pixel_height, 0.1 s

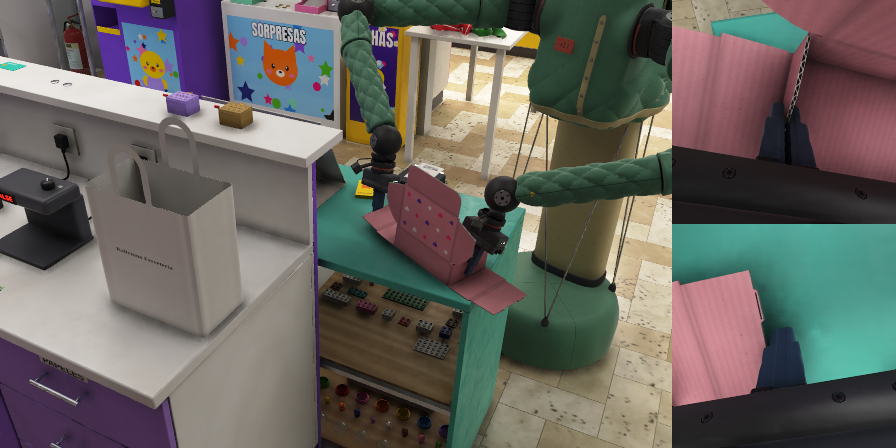R 115 975 1630, -11 96 -25, -63 13 76, 0. L 325 967 1347, -35 92 -16, -61 -9 79, 2. Base. Camera 996, 0 53 85, 100 0 0

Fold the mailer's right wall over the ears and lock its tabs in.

R377207039497499498501 L465267029500500500498 B500500500
